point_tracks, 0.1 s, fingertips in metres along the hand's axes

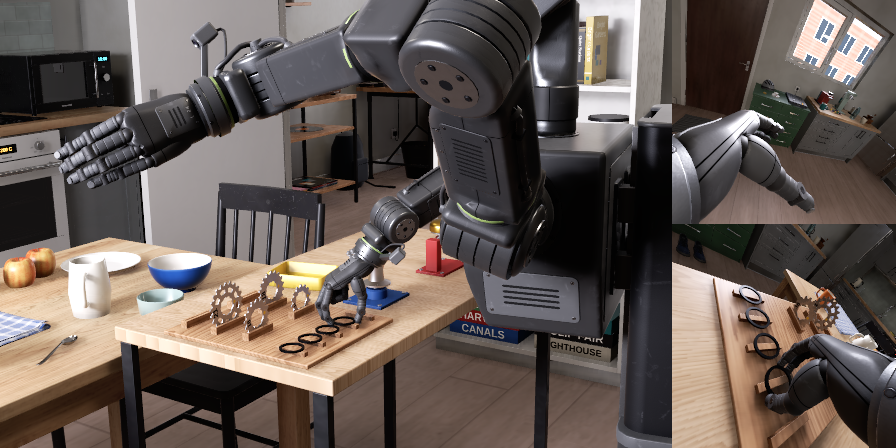R 15 172 1671, 3 97 23, -99 5 -9, 37, tips 13 15 105, 20 64 105, 5 65 105, -8 33 50, -18 33 46. L -255 -78 978, -82 38 43, 37 -22 90, 81, tips 13 10 103, 18 -89 104, 3 -89 105, -11 -90 102, -24 -88 86. Base. Camera 567, -3 -97 -23
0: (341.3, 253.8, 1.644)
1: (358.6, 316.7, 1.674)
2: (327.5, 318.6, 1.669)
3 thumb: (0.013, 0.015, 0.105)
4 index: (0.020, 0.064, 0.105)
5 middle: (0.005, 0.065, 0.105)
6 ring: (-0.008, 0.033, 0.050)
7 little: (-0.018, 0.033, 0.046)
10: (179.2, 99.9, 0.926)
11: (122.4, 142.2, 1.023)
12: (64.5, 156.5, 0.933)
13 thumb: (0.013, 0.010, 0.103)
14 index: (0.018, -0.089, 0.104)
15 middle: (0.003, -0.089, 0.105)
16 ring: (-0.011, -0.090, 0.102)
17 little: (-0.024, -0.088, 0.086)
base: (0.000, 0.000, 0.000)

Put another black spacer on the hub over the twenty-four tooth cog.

0: (341.3, 253.6, 1.644)
1: (354.7, 316.8, 1.673)
2: (331.6, 318.2, 1.669)
3 thumb: (0.013, 0.024, 0.103)
4 index: (0.020, 0.059, 0.104)
5 middle: (0.005, 0.059, 0.104)
6 ring: (-0.008, 0.034, 0.048)
7 little: (-0.018, 0.034, 0.044)
10: (179.2, 100.2, 0.926)
11: (122.4, 142.3, 1.023)
12: (64.5, 156.6, 0.933)
